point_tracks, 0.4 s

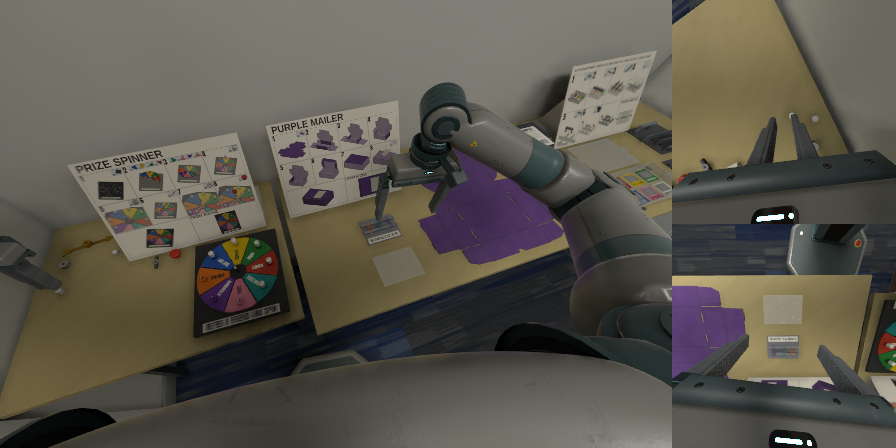R 171 -33 621, 0 55 83, -99 14 -9, 128. L -768 161 678, 1 63 77, -100 -2 3, 27. Base. Camera 1518, 0 -55 -83
0: (418.6, 174.4, 0.522)
1: (433.8, 205.4, 0.628)
2: (375.7, 213.5, 0.615)
10: (0.8, 259.8, 0.585)
11: (38.5, 283.0, 0.679)
12: (55.5, 283.6, 0.677)
base: (0.000, 0.000, 0.000)

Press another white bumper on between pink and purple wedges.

0: (418.7, 174.4, 0.522)
1: (433.9, 205.5, 0.628)
2: (375.8, 213.5, 0.614)
10: (1.1, 262.1, 0.598)
11: (37.2, 284.5, 0.691)
12: (54.1, 285.2, 0.690)
